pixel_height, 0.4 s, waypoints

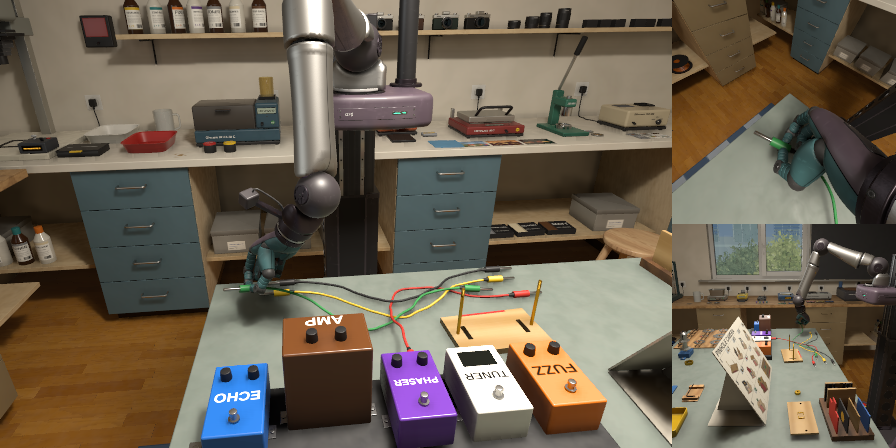R -163 441 675, -30 87 -39, -48 21 85, 1, tips 18 35 106, 19 57 108, 6 45 63, -10 43 56, -22 42 51. Base. Camera 499, -1 41 91, 100 1 0

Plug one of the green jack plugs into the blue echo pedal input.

R254307062491440503499t503523484i505477482m500500500r500500500l500500500 B500500500
